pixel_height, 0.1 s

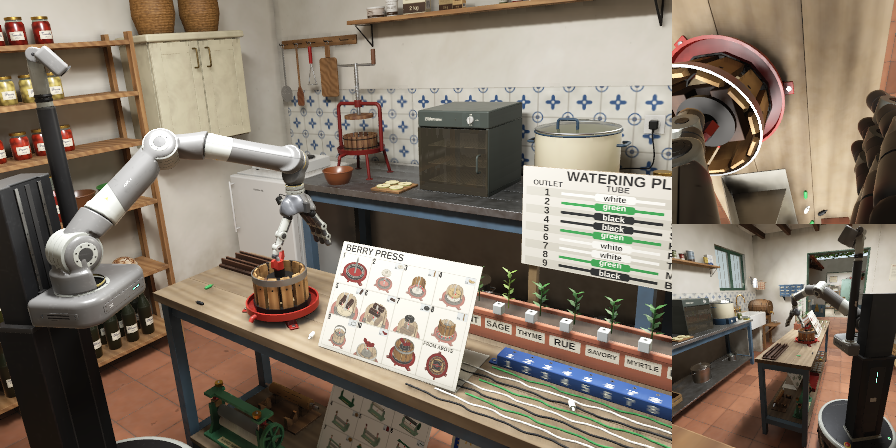R -164 613 1754, 0 100 -1, 78 1 63, 152, tips 0 -95 175, 30 90 178, 0 90 178, -30 91 178. Base. Camera 799, -2 30 95, 100 8 0

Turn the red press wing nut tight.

R309244184501500500500t500503501i500500500m500499500r500500500 B500500500
